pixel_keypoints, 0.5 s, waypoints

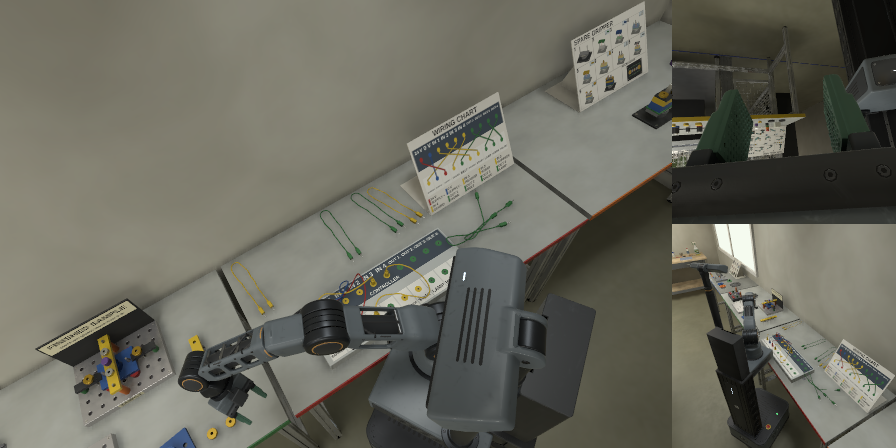R -214 466 1052, 59 65 48, 47 -76 45, 60. Base. Camera 1287, -13 -57 -81

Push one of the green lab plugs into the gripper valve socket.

R382735503407790503424745502 B526497383
